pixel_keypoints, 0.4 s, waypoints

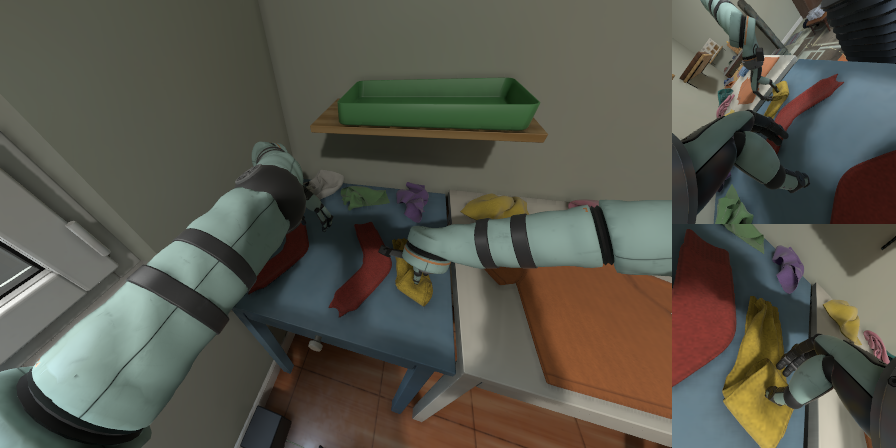R 209 128 560, 1 79 61, 61 -49 63, 26, tips 12 20 104, 18 58 105, 3 58 105. L -61 1 618, 8 73 68, -91 -22 35, 53, tips 13 -7 105, 18 -72 105, 3 -72 105. Base. Head 17 29. Camera 1259, -8 -73 -68

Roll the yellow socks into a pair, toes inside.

R598512513579582475586564498t501495500i500505500m500505500 L470445500t500500500i500500500m500501500
